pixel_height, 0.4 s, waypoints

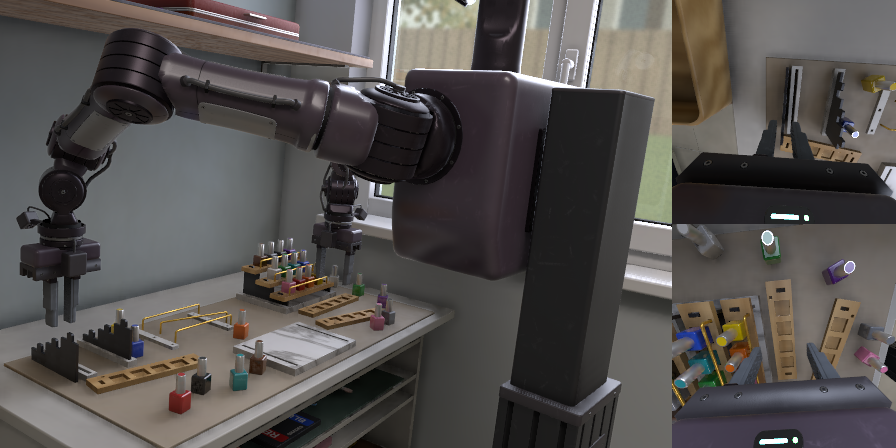R 28 388 1450, 0 100 0, 83 0 -56, 64. L -411 366 973, 0 100 0, 58 0 81, 20. Base. Camera 470, 2 18 98, 100 -9 0

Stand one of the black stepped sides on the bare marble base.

R332275081 L059348048500499500500 B500500500
